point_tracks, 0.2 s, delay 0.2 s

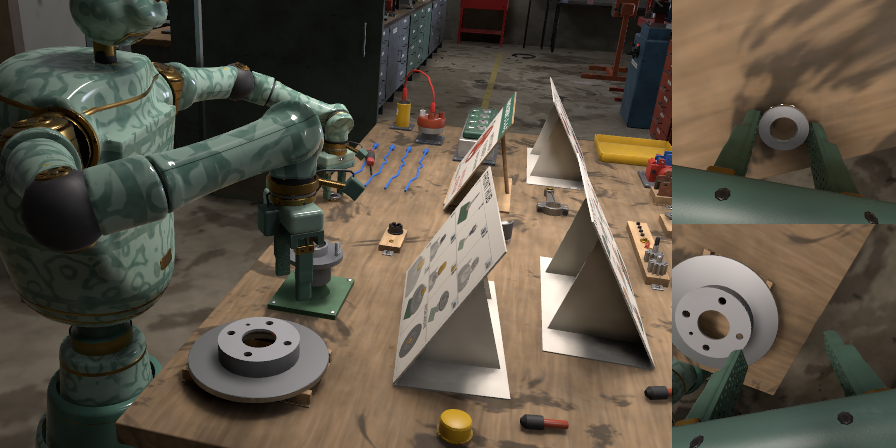R -61 77 950, -2 92 39, 41 36 -84, 70. L -7 -88 1907, -5 92 39, -71 24 -66, 43. Base. Camera 684, 4 -92 -39
0: (291.6, 197.9, 0.903)
1: (280.7, 264.6, 0.987)
2: (303.4, 292.1, 0.912)
10: (334.6, 151.1, 1.860)
11: (324.5, 194.2, 1.887)
12: (340.4, 189.5, 1.928)
base: (0.000, 0.000, 0.000)

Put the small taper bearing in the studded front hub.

0: (291.5, 198.0, 0.903)
1: (280.6, 264.6, 0.987)
2: (303.3, 292.1, 0.912)
10: (334.9, 140.4, 1.844)
11: (326.1, 183.7, 1.874)
12: (339.6, 179.8, 1.909)
